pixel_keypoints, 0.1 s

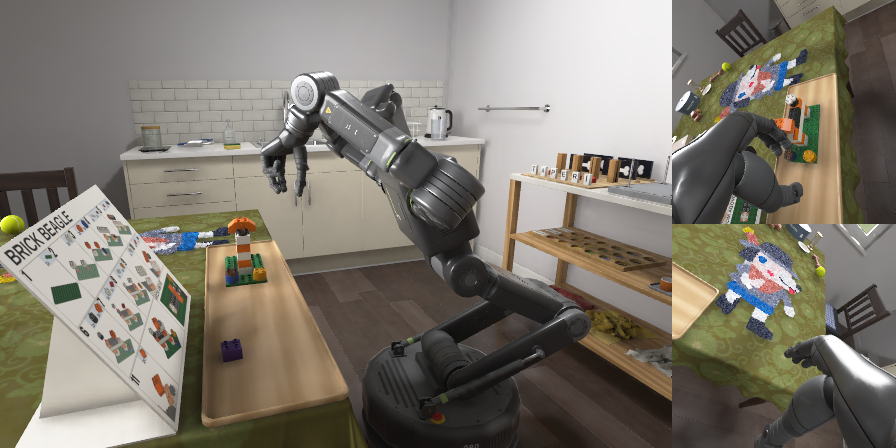R -159 -191 1430, 2 96 27, -99 6 -12, 96, tips 15 -12 123, 21 106 124, 4 106 125, -13 107 122, -28 104 102. L -100 -77 906, 2 96 27, 73 17 -66, 42, tips 15 -18 125, 24 -75 125, 6 -75 125, -10 -40 66, -21 -39 60. Base. Camera 403, -2 -96 -27

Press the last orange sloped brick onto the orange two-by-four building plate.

done
